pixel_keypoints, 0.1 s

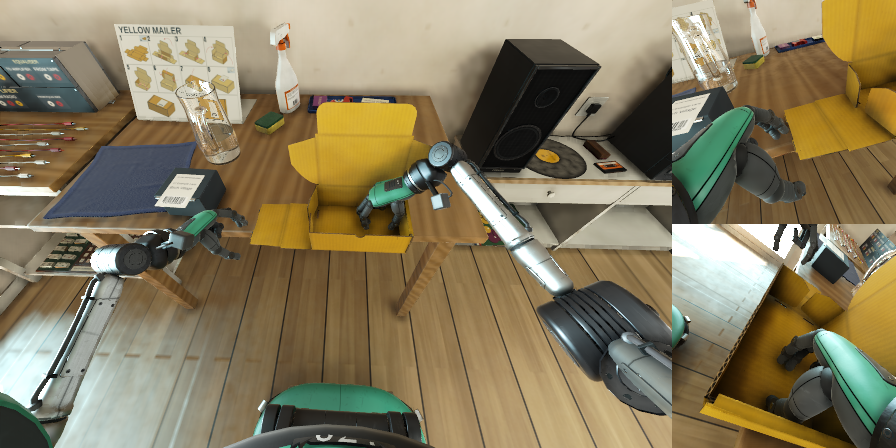R 108 0 622, -1 66 75, -99 -11 8, 44, tips 16 17 124, 24 77 125, 6 75 125, -10 40 66, -22 39 59. L -230 34 579, 48 39 79, 3 89 -46, 68, tips 15 -5 124, 24 -88 125, 7 -89 125, -10 -41 66, -22 -39 59. Base. Head 3 43. Camera 1260, -1 -61 -79

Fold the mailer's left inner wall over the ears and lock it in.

R550450517555507513528502513t503500500i500500500m500503501r500500499l500500500 L340528533394573514397515511t501501500i500500500m500500500r500500500l500500500 B500500500
